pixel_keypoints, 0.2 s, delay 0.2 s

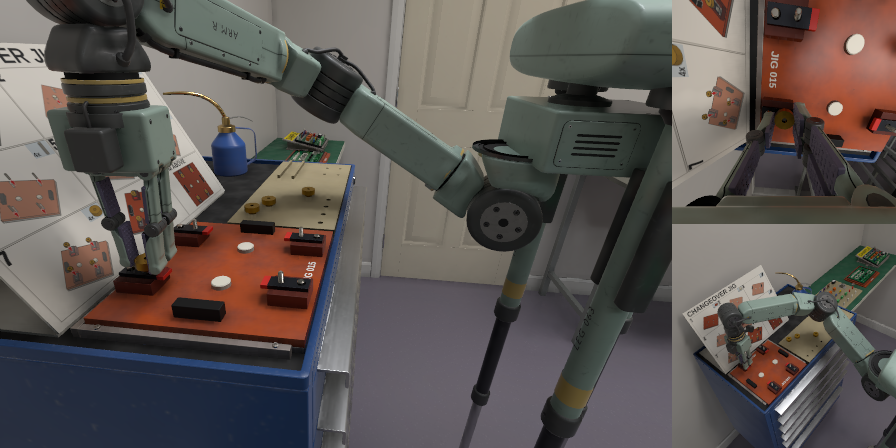R -208 27 384, -3 90 43, 100 2 1, 23. Base. Camera 260, 3 -90 -43

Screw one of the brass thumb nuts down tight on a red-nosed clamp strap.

R283369501279547457337524542 B500500500
